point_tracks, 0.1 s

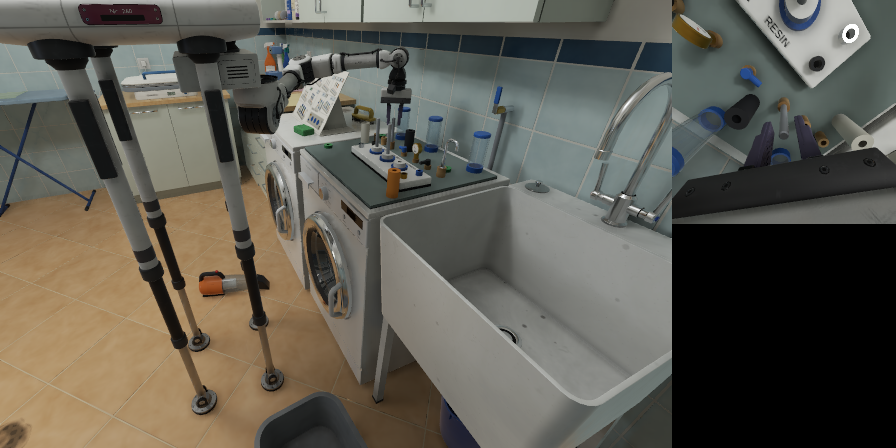R 226 -401 1263, 1 85 53, -99 -8 14, 30. Base. Camera 1307, -1 -85 -53
0: (395.5, 88.1, 1.199)
1: (399.1, 121.0, 1.259)
2: (386.3, 120.6, 1.266)
base: (0.000, 0.000, 0.000)

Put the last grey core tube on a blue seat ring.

0: (395.3, 90.1, 1.203)
1: (398.9, 122.8, 1.263)
2: (386.1, 122.4, 1.270)
